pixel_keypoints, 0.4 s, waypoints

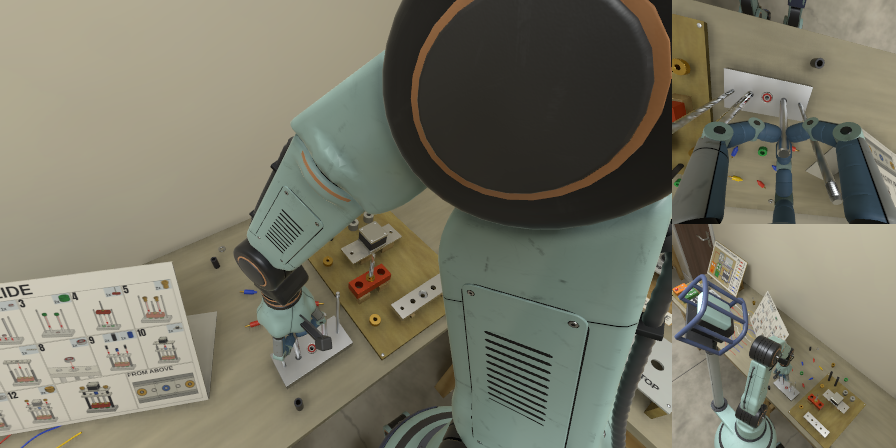R -81 209 596, 1 69 73, -96 20 -18, 6, tips 0 -12 132, 10 6 132, -9 5 132. Base. Camera 696, 0 -67 -74

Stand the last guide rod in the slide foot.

R450621510462666508451669510t500508494i489490490m510494491 B500500500
